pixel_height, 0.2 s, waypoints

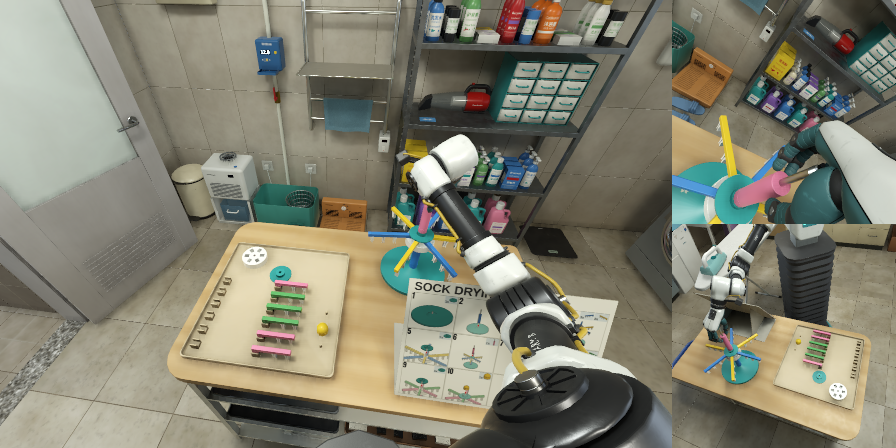R 255 494 632, 1 100 0, 30 0 95, 28, tips 14 25 124, 24 68 125, 6 68 125, -10 41 61, -22 40 56. Base. Head -30 42. Camera 790, 0 67 74, 100 0 0

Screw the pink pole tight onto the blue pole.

R430202296500446501501t500500500i500500500m500499500r500501503l500500502 B500500500
